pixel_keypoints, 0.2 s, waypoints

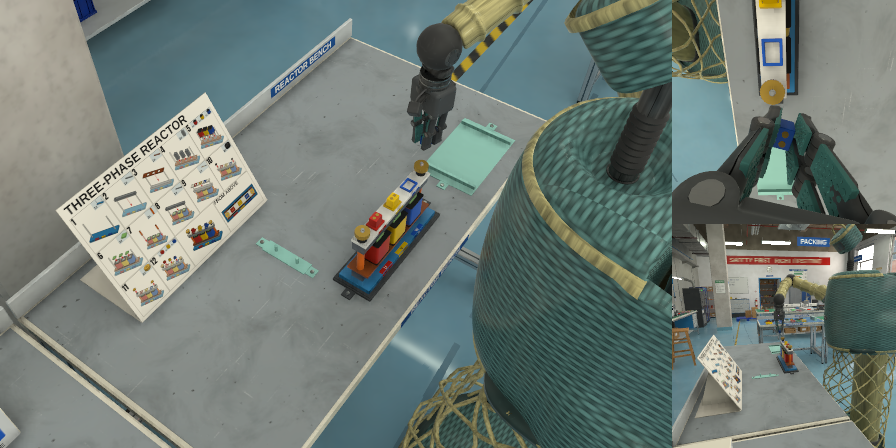R 197 -192 1493, 0 63 77, -60 -62 51, 17. Base. Camera 1253, 0 -64 -77

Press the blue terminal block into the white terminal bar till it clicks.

R579347476579415480569407474 B500500500
